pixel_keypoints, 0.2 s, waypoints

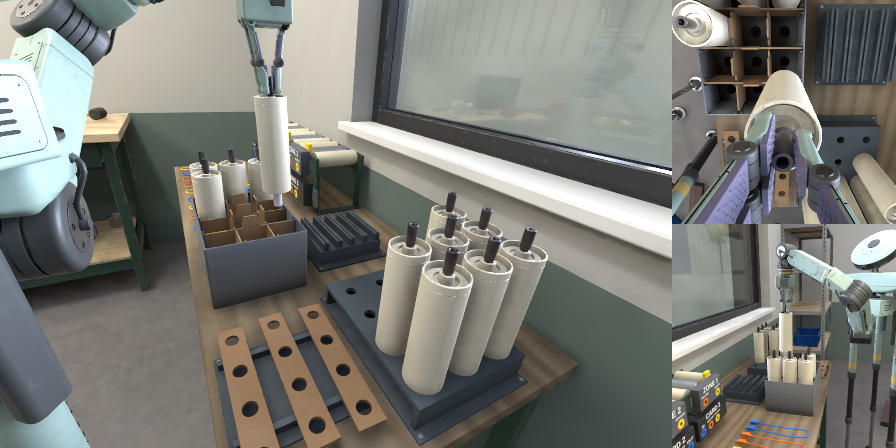R -123 -259 583, -2 89 45, 89 -18 41, 13. Base. Camera 403, 5 -90 -44

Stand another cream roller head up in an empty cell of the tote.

R391180577392287574403287565 B500500501
